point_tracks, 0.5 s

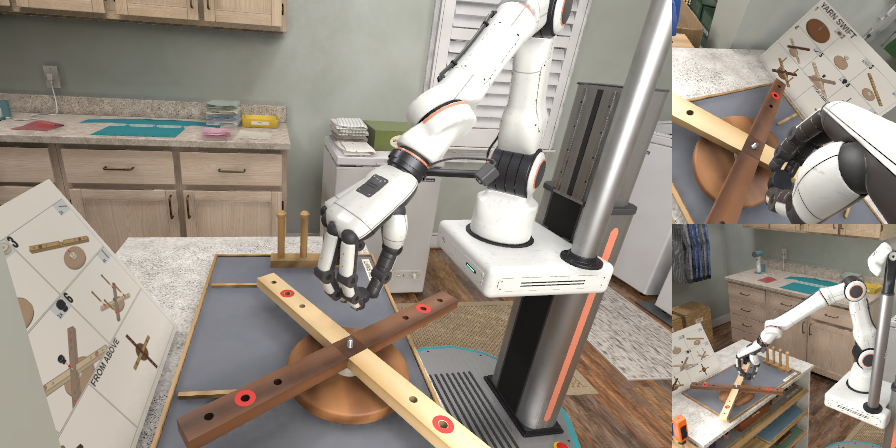R 38 104 618, -7 91 40, -84 16 -51, 22, tips 22 42 176, 35 82 178, 8 88 178, -14 61 79, -31 59 72. Camera 448, 6 -92 -39
0: (367.5, 219.4, 0.570)
1: (370.2, 287.1, 0.629)
2: (348.5, 293.7, 0.607)
3: (0.022, 0.042, 0.176)
4: (0.035, 0.082, 0.178)
5: (0.008, 0.088, 0.178)
6: (-0.014, 0.061, 0.079)
7: (-0.031, 0.059, 0.072)

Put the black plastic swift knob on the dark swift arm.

0: (364.7, 216.1, 0.548)
1: (362.2, 287.1, 0.604)
2: (352.1, 294.2, 0.585)
3: (0.025, 0.074, 0.166)
4: (0.031, 0.068, 0.172)
5: (0.008, 0.072, 0.171)
7: (-0.030, 0.059, 0.072)
